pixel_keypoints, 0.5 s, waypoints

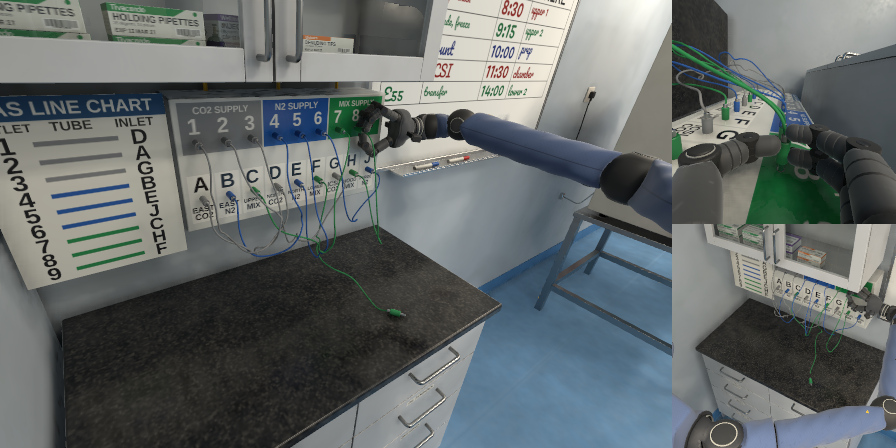R 67 -254 939, -86 18 -48, 12 -84 -53, 5, tips 0 -15 157, 15 11 161, -15 15 161. Base. Camera 644, 7 -88 -47

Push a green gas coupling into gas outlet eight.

R556357505522365503523355508t500517489i500483489m500483490 B500500500
